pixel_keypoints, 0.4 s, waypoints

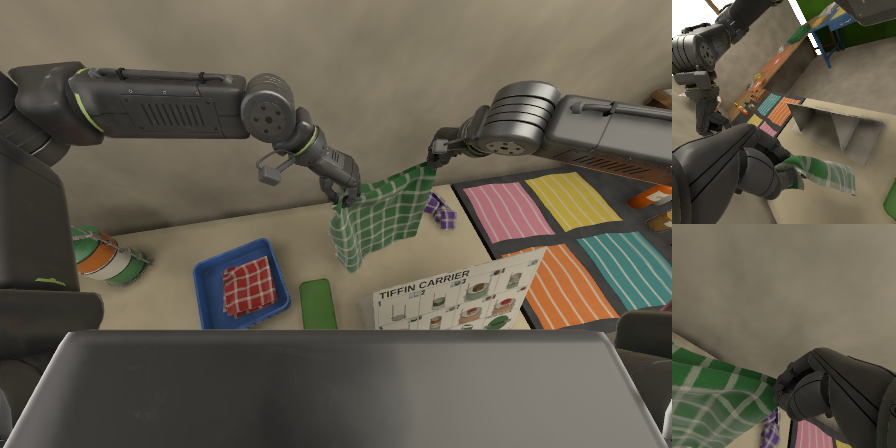R 214 -126 485, 0 50 87, -1 -87 50, 0, tips 14 40 101, 20 46 104, 5 46 104, -9 36 47, -18 35 43. L 6 -45 438, 0 50 87, -99 -9 5, 0, tips 13 -36 102, 19 -48 104, 5 -48 104, -8 -36 47, -18 -35 43. Base. Head 0 60. Camera 1539, 0 -50 -87

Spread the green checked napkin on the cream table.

R623336496597417497595407497t500509496i499495498m500495497r500500500l500500500 L502394497496463498506465498t502490496i499506498m499506498r500501500l500500500 B490509607 E501500
